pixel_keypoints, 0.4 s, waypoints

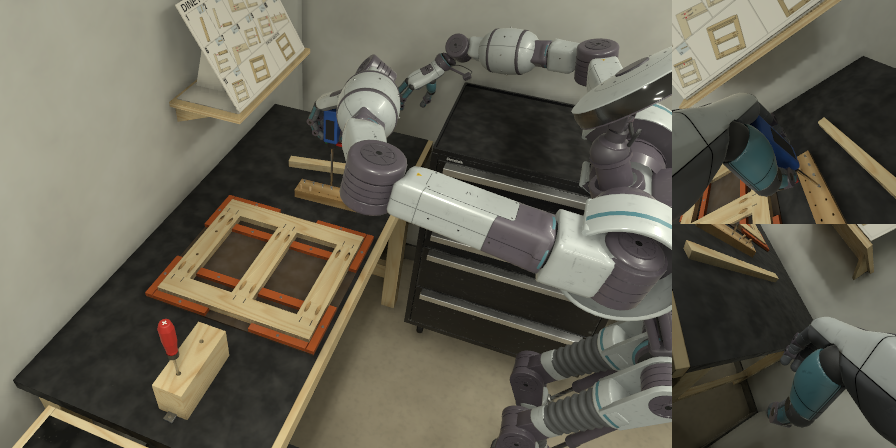R 273 -430 2107, -18 59 79, -95 11 -30, 65, tips 21 15 153, 30 100 155, 6 100 155. L -9 -258 1681, -4 72 69, 93 28 -24, 35, tips 21 -30 153, 29 -86 155, 7 -85 153. Base. Camera 1154, 3 -75 -66

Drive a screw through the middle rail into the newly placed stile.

R585280500t500500500m500501500 L499312504504369504491364502t502462487i500523493m500516494 B500500500
